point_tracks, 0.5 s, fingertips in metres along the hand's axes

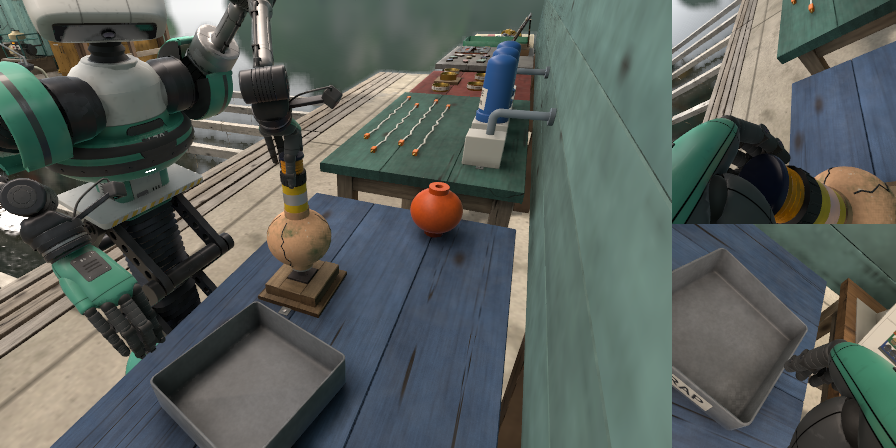R -318 153 585, -3 83 56, 86 31 -41, 96, tips 15 -12 123, 21 106 124, 4 106 125, -13 107 122, -28 104 102. L -85 -104 763, 3 84 54, -1 54 -84, 63, tips 15 -8 124, 21 -85 125, 4 -86 125, -12 -86 122, -28 -88 110. Base. Camera 1335, -3 -85 -53
0: (105.4, 262.0, 0.518)
1: (106.9, 306.8, 0.609)
2: (154.5, 337.7, 0.561)
3 thumb: (0.015, -0.012, 0.123)
4 index: (0.021, 0.106, 0.124)
5 middle: (0.004, 0.106, 0.125)
6 ring: (-0.013, 0.107, 0.122)
7 little: (-0.028, 0.104, 0.102)
10: (286.8, 112.3, 0.699)
11: (290.7, 180.7, 0.729)
12: (294.9, 163.3, 0.798)
13 thumb: (0.015, -0.008, 0.124)
14 index: (0.021, -0.085, 0.125)
15 middle: (0.004, -0.086, 0.125)
16 ring: (-0.012, -0.086, 0.122)
17 little: (-0.028, -0.088, 0.110)
base: (0.000, 0.000, 0.000)

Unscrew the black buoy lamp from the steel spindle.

0: (105.4, 262.0, 0.518)
1: (106.9, 306.8, 0.609)
2: (154.6, 337.7, 0.561)
10: (286.5, 112.7, 0.698)
11: (276.8, 179.7, 0.735)
12: (307.2, 165.0, 0.790)
13 thumb: (0.015, -0.006, 0.124)
14 index: (0.021, -0.087, 0.125)
15 middle: (0.004, -0.088, 0.125)
16 ring: (-0.012, -0.088, 0.122)
17 little: (-0.028, -0.090, 0.109)
